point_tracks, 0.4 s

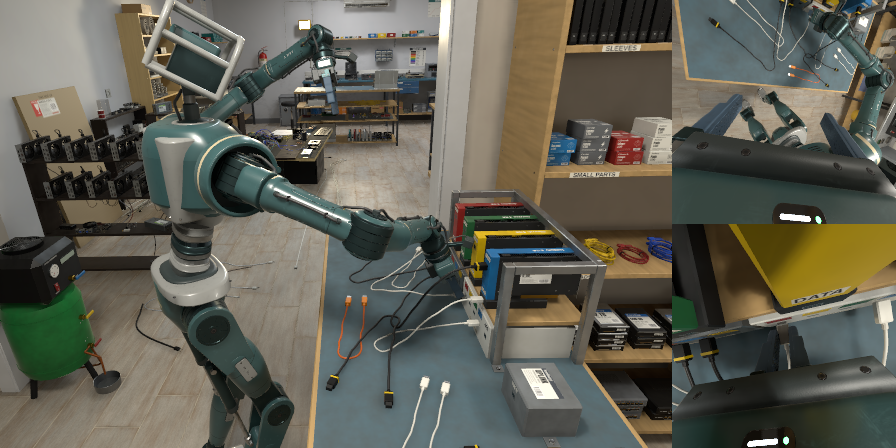R 329 181 1182, 49 80 34, -2 40 -92, 15. L -8 -355 1307, 19 98 -3, -10 -1 -99, 110. Base. Camera 1514, -3 -92 -39
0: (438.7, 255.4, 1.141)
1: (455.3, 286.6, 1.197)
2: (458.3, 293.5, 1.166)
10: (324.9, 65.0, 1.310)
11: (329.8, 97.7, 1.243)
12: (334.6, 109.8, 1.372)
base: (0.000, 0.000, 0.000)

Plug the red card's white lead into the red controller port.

0: (442.2, 255.6, 1.140)
1: (459.7, 287.9, 1.190)
2: (461.5, 292.0, 1.172)
10: (325.4, 65.1, 1.311)
11: (330.4, 97.8, 1.243)
12: (335.0, 110.0, 1.372)
